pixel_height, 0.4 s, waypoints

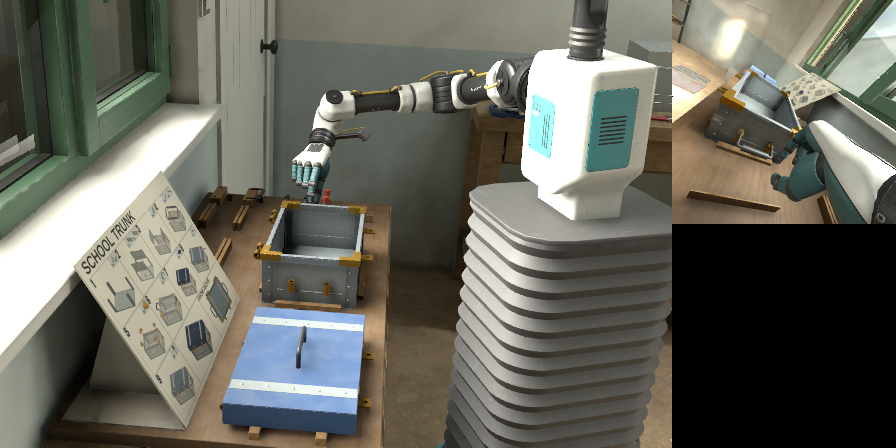R -24 650 1731, -5 93 -36, -30 -36 -89, 13, tips 15 27 125, 15 67 126, 6 43 74, -10 40 66, -21 39 59. Base. Camera 765, 2 38 92, 100 -4 0

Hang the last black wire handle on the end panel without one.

R288186111482555487499t500500500i500500500m500500500r500500500l500500500 B500500500
